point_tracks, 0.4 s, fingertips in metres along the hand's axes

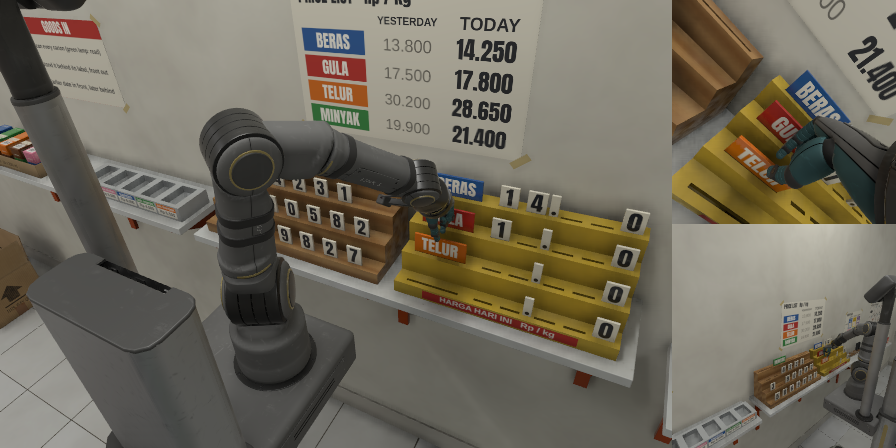R 209 17 969, 13 78 61, 56 -57 60, 6, tips 13 26 105, 13 53 106, 5 36 62. Base. Camera 1585, -9 -81 -57
0: (439.0, 181.6, 0.896)
1: (436.2, 235.1, 0.962)
2: (441.8, 227.7, 0.977)
3 thumb: (0.013, 0.026, 0.105)
4 index: (0.013, 0.053, 0.106)
5 middle: (0.005, 0.036, 0.062)
base: (0.000, 0.000, 0.000)

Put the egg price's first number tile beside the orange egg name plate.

0: (404.7, 166.8, 0.889)
1: (404.2, 221.7, 0.954)
2: (410.3, 214.5, 0.970)
4 index: (0.012, 0.053, 0.106)
